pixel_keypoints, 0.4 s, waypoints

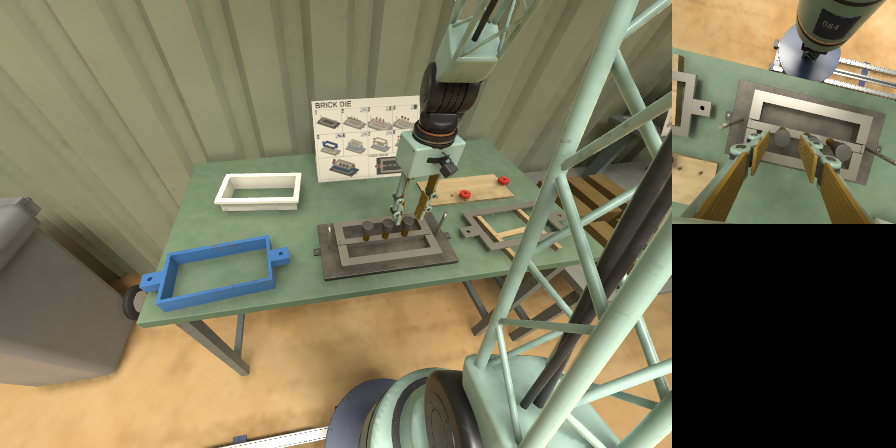R 211 -30 723, 0 67 74, -97 18 -16, 59. Base. Head -11 48. Camera 648, 0 -67 -74

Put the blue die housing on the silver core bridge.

R553423504564457536523482492 B500500500
